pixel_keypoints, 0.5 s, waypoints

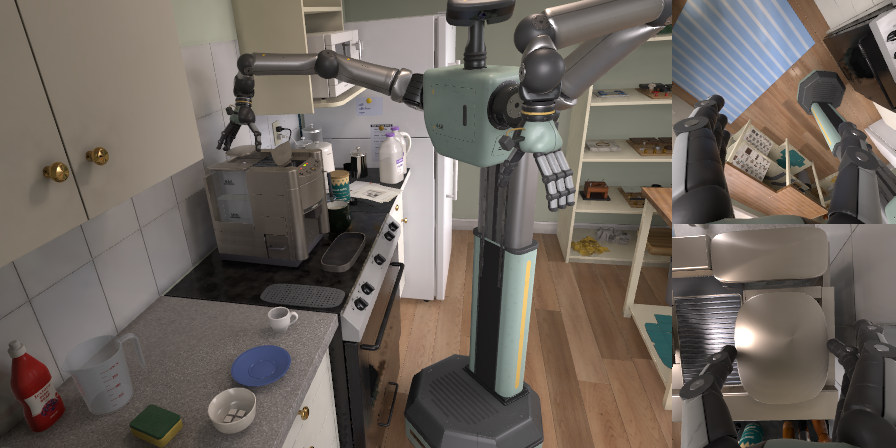R -344 -281 1673, -4 100 5, -95 -5 31, 106, tips 0 -65 145, 23 83 143, 0 58 147, -23 86 142. L 398 -69 933, 9 91 41, -45 -33 83, 126, tips 0 76 145, 23 -74 147, 0 -74 147, -23 -74 147. Base. Camera 790, -9 -91 -41

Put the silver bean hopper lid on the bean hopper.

R407335500422384499390384501t500498500i500500500m500502500r500499500 L697362500665435500723464500 B500500500
